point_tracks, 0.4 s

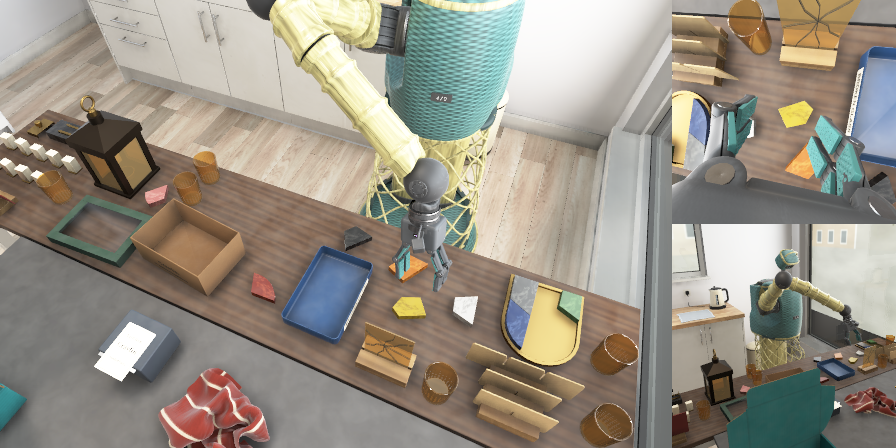R 188 111 986, 6 85 53, -82 -26 51, 77. Base. Camera 1002, -2 -62 -78
0: (422.5, 227.5, 0.922)
1: (440.6, 280.3, 0.961)
2: (400.4, 266.5, 1.010)
base: (0.000, 0.000, 0.000)

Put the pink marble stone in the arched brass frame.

0: (369.6, 227.1, 0.916)
1: (387.1, 281.2, 0.956)
2: (349.9, 265.2, 1.004)
